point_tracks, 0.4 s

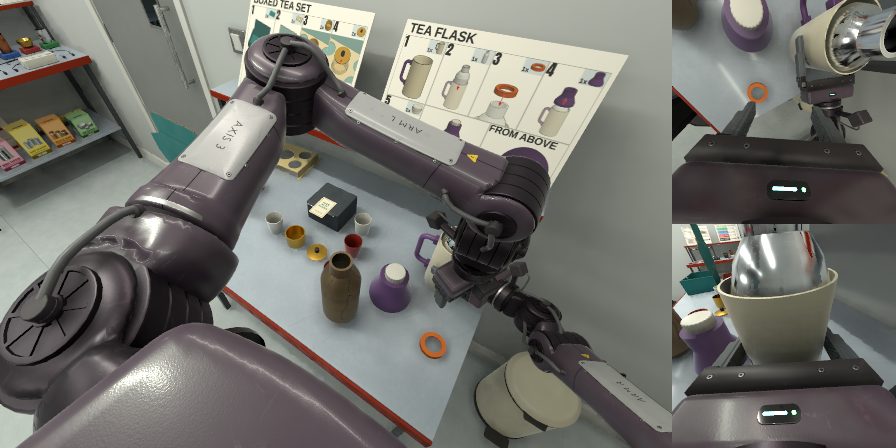R 290 92 731, -56 -47 69, 82 -43 37, 99. L 238 125 555, 19 52 83, 88 -46 8, 80. Base. Head 41 48. Camera 699, 0 -67 -74
0: (494.9, 289.6, 0.648)
1: (433.8, 271.4, 0.708)
2: (465.9, 248.8, 0.753)
10: (472.5, 263.4, 0.454)
11: (481.9, 276.1, 0.559)
12: (437.3, 301.5, 0.550)
base: (0.000, 0.000, 0.000)
head: (0.717, 0.837)

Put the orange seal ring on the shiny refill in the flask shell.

0: (494.5, 290.0, 0.650)
1: (434.9, 271.0, 0.712)
2: (464.3, 250.4, 0.753)
10: (461.5, 300.1, 0.498)
11: (447.6, 299.6, 0.622)
12: (442.3, 347.1, 0.567)
